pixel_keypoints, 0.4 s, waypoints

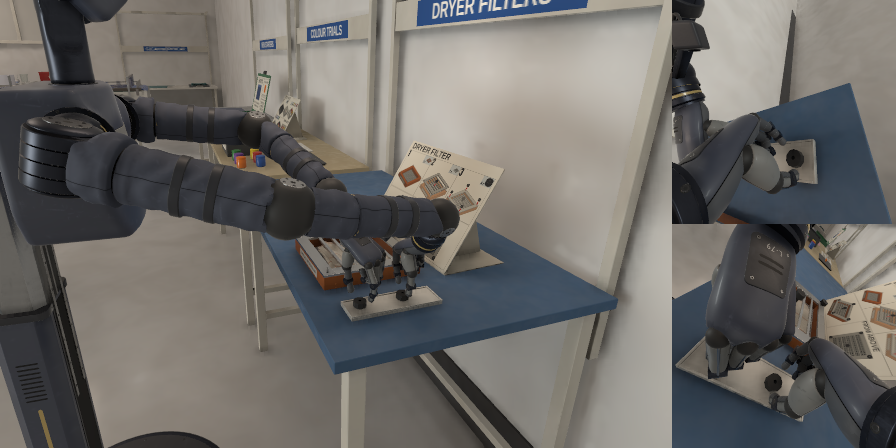R 152 135 997, -1 93 36, -27 -35 90, 26, tips 15 19 124, 15 75 125, 7 43 74, -10 40 66, -21 39 59. L 54 147 965, 0 93 36, -73 -25 64, 26, tips 15 -18 125, 15 -76 125, 7 -44 74, -10 -40 66, -22 -40 59. Base. Camera 1388, 0 -93 -36

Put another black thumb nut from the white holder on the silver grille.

R568529508570611505561593511t500500500i500500500m500500500r500500500l500500500 L524539509515607509531619509t500500500i500500500m500500500r500500500l500500500 B500500500
